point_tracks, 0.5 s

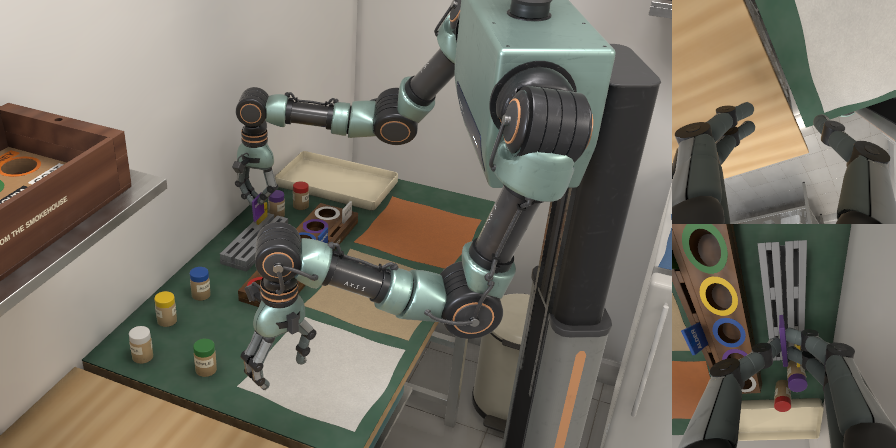R -187 -62 1903, -2 84 54, -91 -24 34, 1, tips 0 -10 145, 12 8 146, -12 9 146. L -92 239 1346, -2 84 54, 77 -33 54, 66, tips 0 42 146, 12 -41 146, -12 -41 146. Base. Camera 1106, 2 -84 -54
0: (254.3, 151.8, 1.838)
1: (260.2, 197.7, 1.899)
2: (252.4, 195.7, 1.907)
3: (0.000, -0.010, 0.145)
4: (0.012, 0.008, 0.146)
5: (-0.012, 0.009, 0.146)
10: (278.7, 309.7, 1.281)
11: (300.4, 355.1, 1.369)
12: (258.8, 376.9, 1.322)
13: (0.000, 0.042, 0.146)
14: (0.012, -0.041, 0.146)
15: (-0.012, -0.041, 0.146)
base: (0.000, 0.000, 0.000)

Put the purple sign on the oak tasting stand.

0: (293.1, 150.7, 1.845)
1: (297.4, 196.7, 1.906)
2: (289.7, 194.7, 1.913)
3: (0.000, 0.002, 0.139)
4: (0.012, -0.001, 0.143)
5: (-0.012, 0.001, 0.142)
10: (279.0, 309.5, 1.281)
11: (300.7, 354.9, 1.369)
12: (258.9, 376.7, 1.322)
13: (0.000, 0.043, 0.146)
